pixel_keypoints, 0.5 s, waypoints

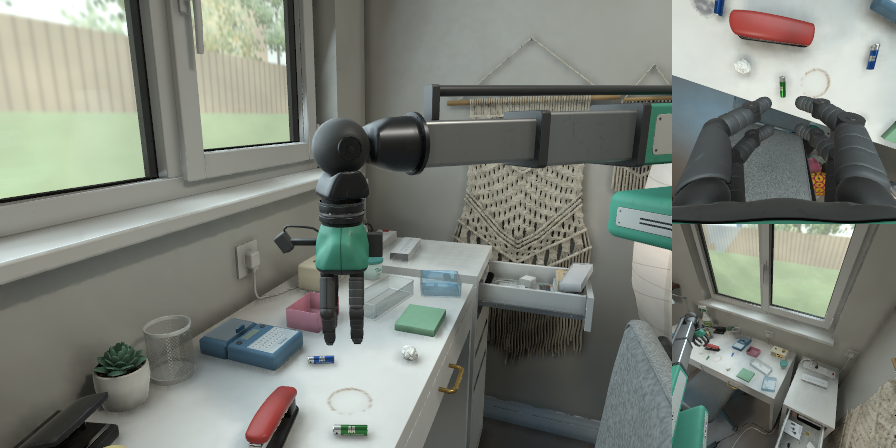R 11 143 622, 2 97 22, 6 -22 97, 25, tips 18 -21 147, 18 21 146, -18 21 146, -18 -20 146. Camera 446, -3 -97 -22

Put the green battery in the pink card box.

R507658546508788542510757546t500499500i500500500m500500500r500500500
